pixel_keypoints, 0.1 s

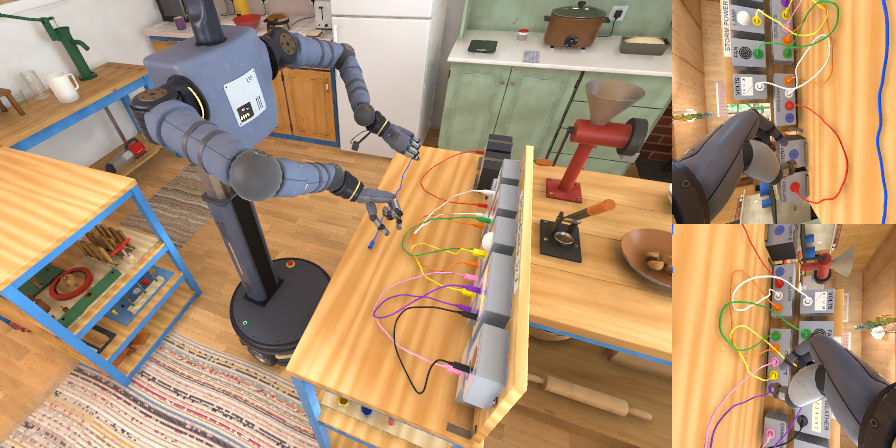R 156 11 948, 41 91 3, 89 -40 19, 11, tips 15 28 124, 15 66 126, 7 43 74, -10 40 66, -21 39 60. L 271 -239 1191, 72 29 63, -41 -55 73, 12, tips 15 -28 124, 15 -66 125, 6 -43 74, -10 -40 66, -22 -39 59. Base. Camera 1691, -7 -71 -70

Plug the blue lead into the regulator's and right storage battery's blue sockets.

R540449498551513499564504500t500500500i500500500m500500500r500500500l500500500 L557377498576398495580402502t500500500i500500500m500500500r500500499l500500500 B499500500
